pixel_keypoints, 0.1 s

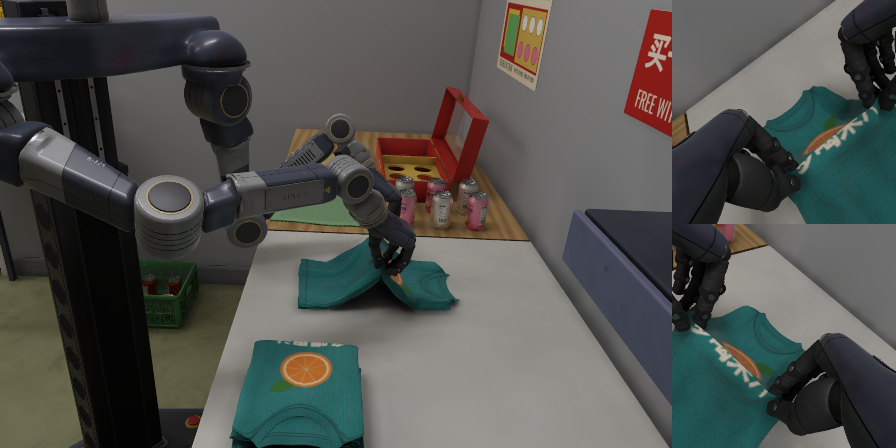R 97 75 1070, -14 80 58, 95 -5 29, 1, tips 16 35 125, 22 49 125, 4 51 125, -12 47 121, -28 49 109. L 93 15 1192, -12 96 24, -97 -16 17, 0, tips 16 -35 125, 22 -51 126, 5 -51 124, -12 -47 122, -28 -49 109. Base. Camera 1420, 4 -90 -42

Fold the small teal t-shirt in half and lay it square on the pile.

R560473494545548496551547494t505543476i496476487m500490494r500500501l500500500 L549422496538502495544503496t505459477i496525487m501509495l500499500 B500500500
